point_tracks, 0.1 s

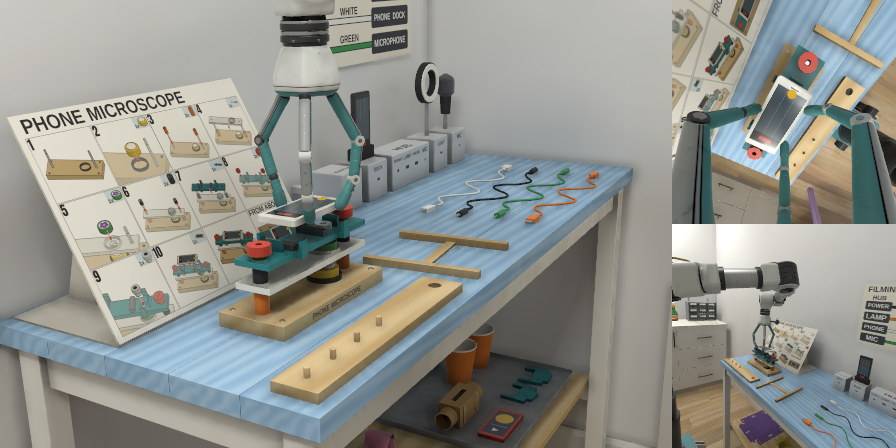R -32 -23 1080, 3 96 27, 85 12 -52, 70, tips 0 -45 199, 34 21 199, -34 21 199. Base. Camera 412, -3 -96 -28
0: (306.6, 111.6, 1.048)
1: (281.4, 201.2, 1.104)
2: (339.9, 209.2, 1.057)
3: (0.000, -0.045, 0.199)
4: (0.034, 0.021, 0.199)
5: (-0.034, 0.021, 0.199)
base: (0.000, 0.000, 0.000)

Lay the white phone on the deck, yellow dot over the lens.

0: (307.1, 116.1, 1.049)
1: (286.5, 206.1, 1.101)
2: (335.1, 212.8, 1.062)
3: (0.000, -0.030, 0.197)
4: (0.031, 0.010, 0.198)
5: (-0.030, 0.010, 0.198)
